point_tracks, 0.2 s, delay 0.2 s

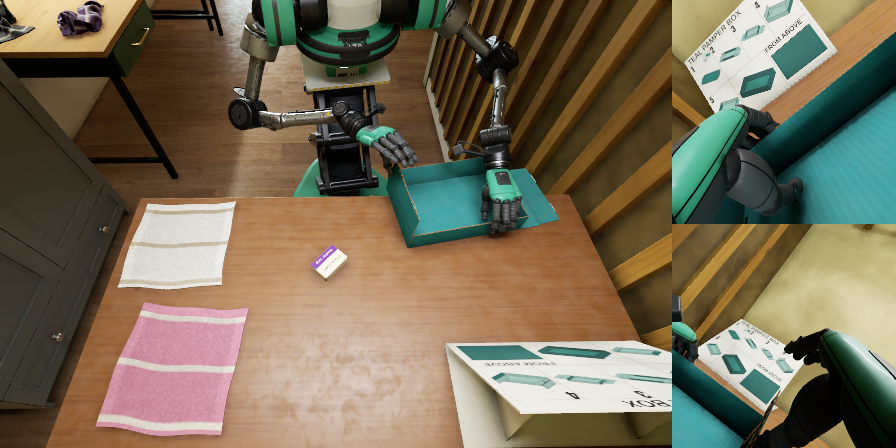R 163 -147 852, 49 87 7, 31 -10 -95, 96, tips 14 -10 123, 21 106 124, 4 106 125, -13 107 122, -28 104 102. L 405 -6 897, 0 84 54, -4 -54 84, 42, tips 16 -23 123, 20 -82 125, 4 -79 125, -12 -75 122, -27 -89 109. Base. Camera 774, 0 -55 -84
0: (376.8, 122.5, 0.844)
1: (389.3, 170.5, 0.907)
2: (411.9, 158.3, 0.797)
3: (0.014, -0.010, 0.123)
4: (0.021, 0.106, 0.124)
5: (0.004, 0.106, 0.125)
6: (-0.013, 0.107, 0.122)
7: (-0.028, 0.104, 0.102)
10: (499.5, 179.4, 0.832)
11: (483.0, 214.6, 0.923)
12: (492.8, 227.1, 0.871)
13: (0.016, -0.023, 0.123)
14: (0.020, -0.082, 0.125)
15: (0.004, -0.079, 0.125)
16: (-0.012, -0.075, 0.122)
17: (-0.027, -0.089, 0.109)
base: (0.000, 0.000, 0.000)

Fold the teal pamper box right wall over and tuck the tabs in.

0: (379.3, 122.7, 0.844)
1: (391.7, 170.6, 0.907)
2: (414.5, 158.5, 0.797)
3: (0.018, -0.008, 0.123)
5: (0.004, 0.106, 0.126)
10: (497.7, 182.4, 0.842)
11: (480.9, 216.1, 0.937)
12: (491.7, 230.1, 0.878)
13: (0.015, -0.015, 0.124)
14: (0.021, -0.080, 0.125)
16: (-0.012, -0.074, 0.122)
17: (-0.028, -0.090, 0.109)
